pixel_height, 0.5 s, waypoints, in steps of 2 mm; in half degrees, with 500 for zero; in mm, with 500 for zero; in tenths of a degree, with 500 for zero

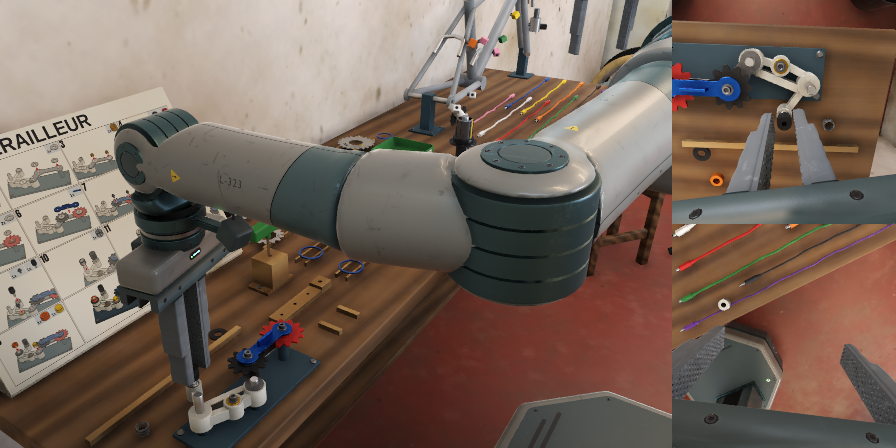R 606 314 1490, 0 100 0, 93 0 37, 128. L -166 477 569, 0 100 0, -40 0 -92, 22. Base. Camera 1323, 0 46 89, 100 0 0

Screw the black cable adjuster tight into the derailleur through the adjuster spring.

L190364423500382500500 B500500500
